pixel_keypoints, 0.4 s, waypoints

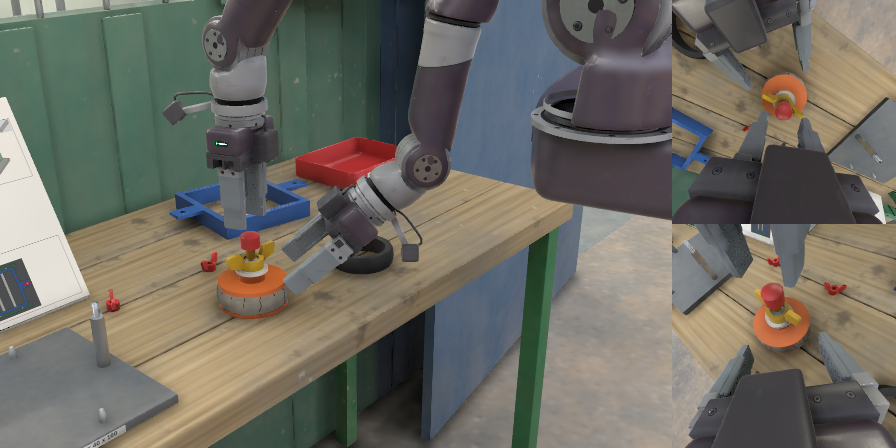R -56 56 1070, -76 62 18, -9 -38 92, 94. L -119 -15 1035, 1 92 38, -39 35 -85, 44. Base. Camera 1312, -1 -92 -38

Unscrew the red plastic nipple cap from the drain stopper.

R512505508447615508445560507 L410387512402529512426502511 B500500500
